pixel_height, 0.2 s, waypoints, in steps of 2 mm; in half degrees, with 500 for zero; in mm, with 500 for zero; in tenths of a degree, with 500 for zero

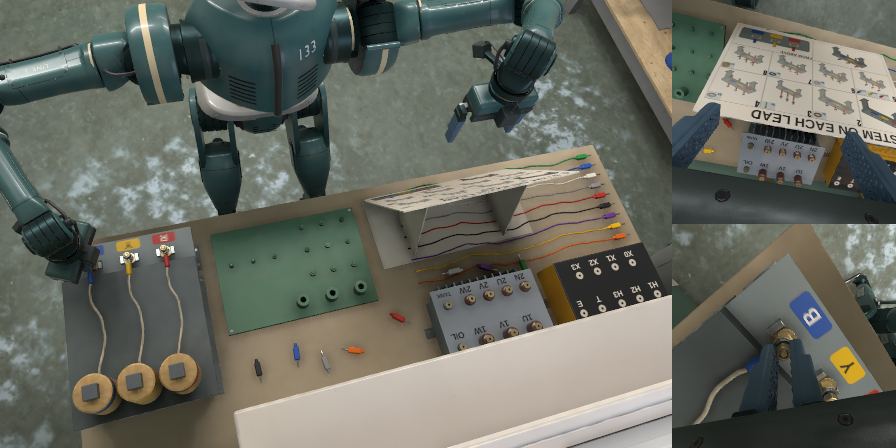R -388 1070 337, -2 100 9, 17 -8 98, 12. L 366 806 543, 0 100 0, 97 0 25, 110. Base. Camera 1987, 11 92 38, 99 -11 0

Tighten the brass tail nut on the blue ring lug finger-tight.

R086262459499555506510 L479129591 B500500500
